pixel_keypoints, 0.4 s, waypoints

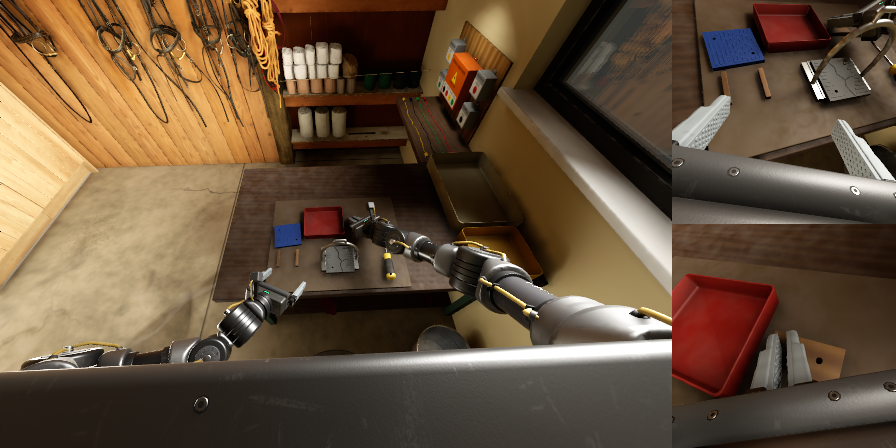R 69 -17 958, -44 -25 86, 85 -44 30, 8. L -158 172 734, 31 -30 90, 93 31 -21, 110. Base. Head -2 55. Camera 818, 0 -57 -82

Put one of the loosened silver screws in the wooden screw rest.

R532504502511496499521489504 L426615500
